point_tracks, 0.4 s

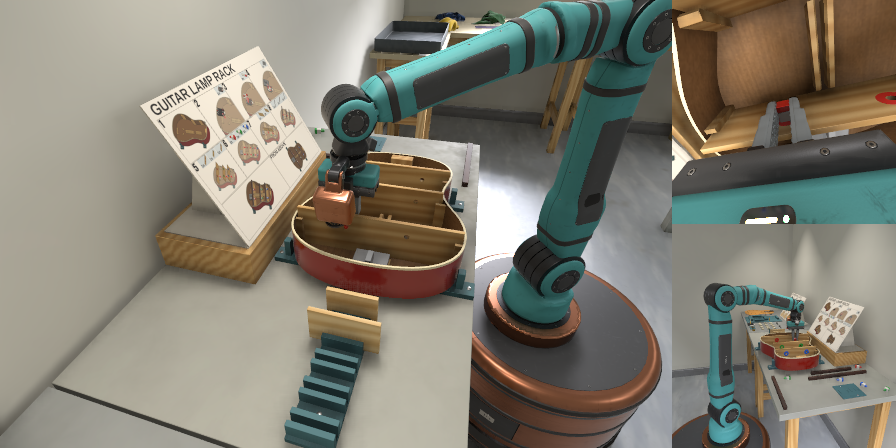R 27 -13 813, 2 80 60, 95 16 -26, 15. Camera 549, -2 -80 -60
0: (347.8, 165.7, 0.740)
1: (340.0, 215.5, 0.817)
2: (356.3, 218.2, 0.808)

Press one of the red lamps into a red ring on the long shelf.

0: (348.0, 165.8, 0.741)
1: (336.7, 215.0, 0.819)
2: (360.0, 218.8, 0.806)
